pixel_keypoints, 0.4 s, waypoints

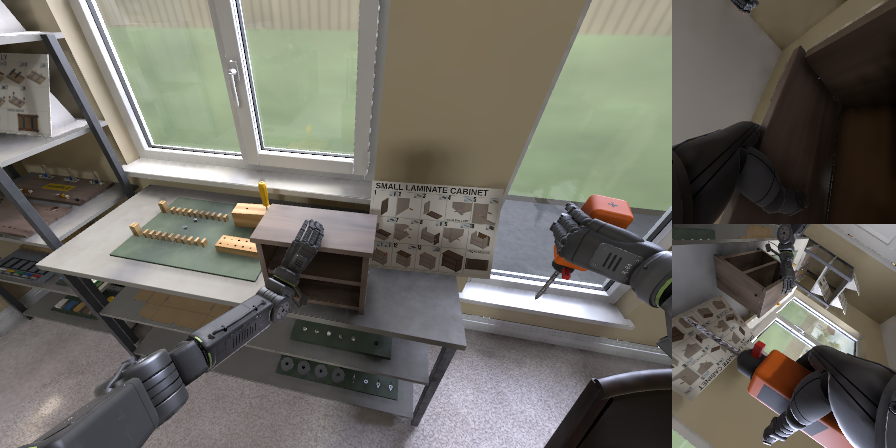R 364 12 429, 44 -40 81, -90 -24 37, 38, tips 5 2 106, 17 61 109, 3 45 101, -10 45 98, -27 63 93. L -64 25 749, 10 -66 74, -61 55 57, 50, tips 13 -8 105, 18 -71 105, 3 -70 105, -11 -71 102, -23 -72 92. Base. Head 12 38. Camera 1482, 0 -79 -62

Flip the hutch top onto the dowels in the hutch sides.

R763574500756516507722505494t498519501i499481497m501489493r501491495l500499500 L460589444463540448476522452t500500500i500502500m500500500r500500500 B500500500
